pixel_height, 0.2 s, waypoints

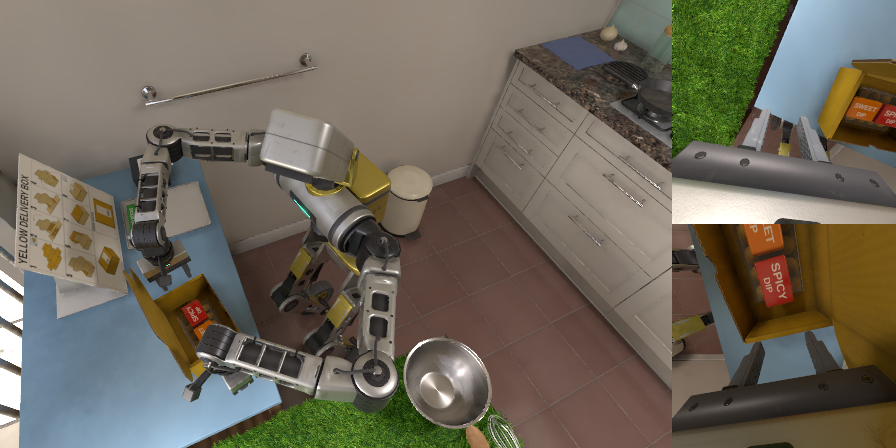R -409 936 507, 0 100 -1, -79 0 -61, 57. L -196 904 245, 0 100 0, -62 0 79, 38. Base. Camera 1057, 2 80 60, 100 -3 0

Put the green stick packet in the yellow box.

R168263124500501500500 L236375153 B500500500
